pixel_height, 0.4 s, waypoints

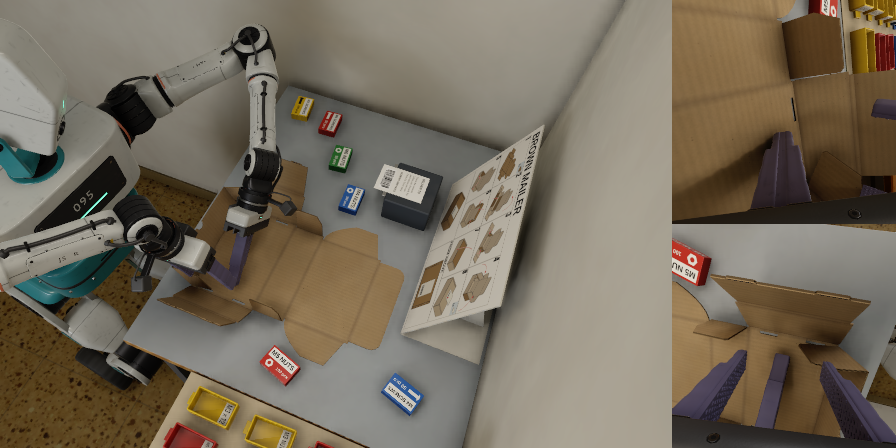R -229 909 434, 23 97 10, -91 18 37, 87. L -198 993 468, -26 70 -67, -27 -72 -64, 0. Base. Camera 1010, 2 85 52, 100 -3 0

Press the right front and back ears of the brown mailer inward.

R220283080500500502501 L233278011502501501501 B500500500
